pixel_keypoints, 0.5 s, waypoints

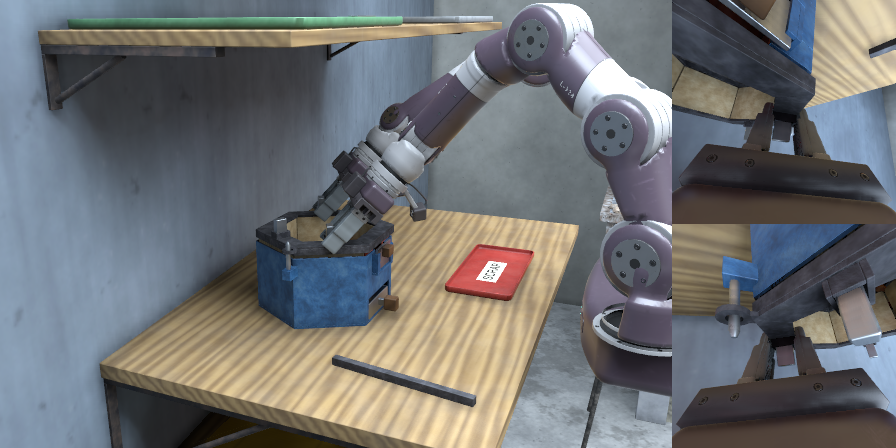R -27 -28 1322, -67 73 16, 10 29 -95, 29. L -8 27 1141, -67 73 16, 10 29 -95, 29. Base. Camera 513, -1 -96 -29

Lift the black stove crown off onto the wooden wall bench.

R560412479518480469518484490 L582448475535534479531523471 B500500500
